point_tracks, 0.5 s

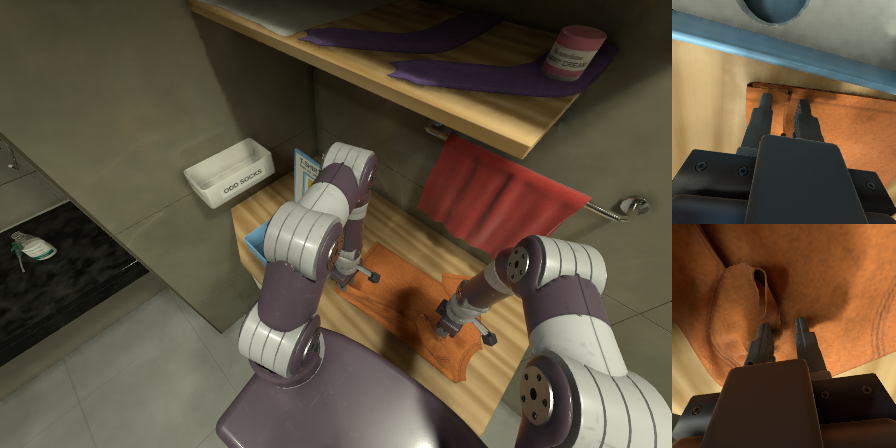R 316 304 803, 0 62 78, 67 -58 46, 26. L 32 194 890, 0 61 80, 66 -60 46, 26. Base. Head 35 52. Camera 1695, 0 -61 -79
0: (457.2, 311.6, 0.709)
1: (438.9, 332.7, 0.792)
2: (446.5, 320.6, 0.814)
10: (346.0, 264.6, 0.795)
11: (349.4, 277.6, 0.901)
12: (340.3, 287.6, 0.880)
base: (0.000, 0.000, 0.000)
head: (0.610, 0.909)

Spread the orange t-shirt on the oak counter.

0: (461.3, 304.9, 0.720)
1: (442.1, 327.5, 0.801)
2: (450.8, 313.7, 0.826)
10: (351.8, 259.7, 0.805)
11: (354.8, 272.0, 0.914)
12: (344.3, 283.4, 0.889)
